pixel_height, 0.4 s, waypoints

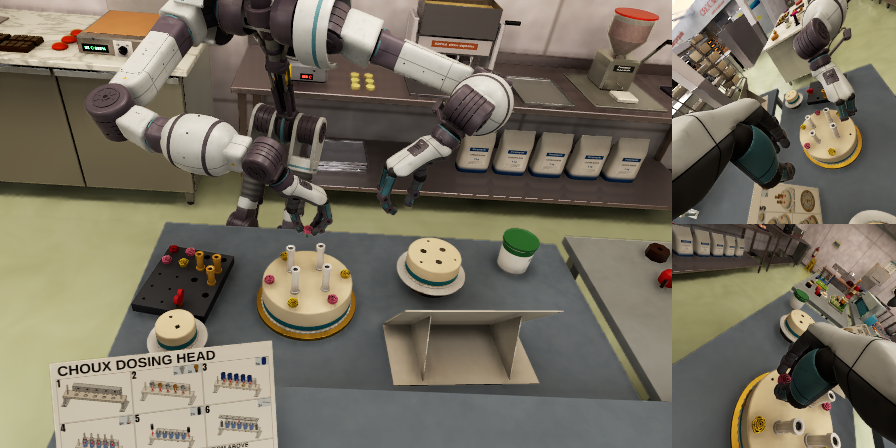R -14 829 1063, 0 100 1, 99 0 15, 16, tips 21 40 153, 30 76 154, 6 77 154. L 197 647 942, 0 100 0, 91 0 42, 28, tips 21 -34 153, 30 -82 155, 6 -82 155. Base. Camera 1021, 5 61 79, 100 -8 0

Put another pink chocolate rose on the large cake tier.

R321238147500489500485t500509498i500495499m501496499 L398200374500500500499t500501500m500500499
